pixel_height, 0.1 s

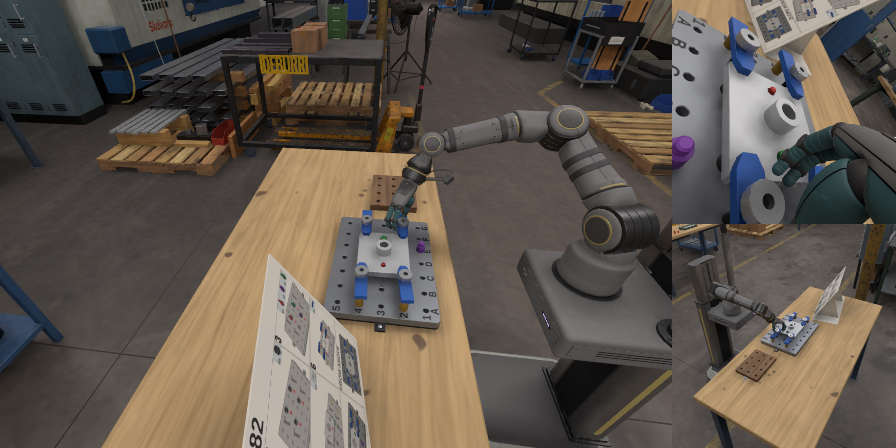R 169 550 717, 0 100 0, -74 0 -67, 38, tips 4 15 104, 20 65 105, 6 66 105. Base. Camera 633, -1 61 79, 100 1 0

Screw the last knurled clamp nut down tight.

R400222082500500500508t509491501i500500500m500500500 B500500500
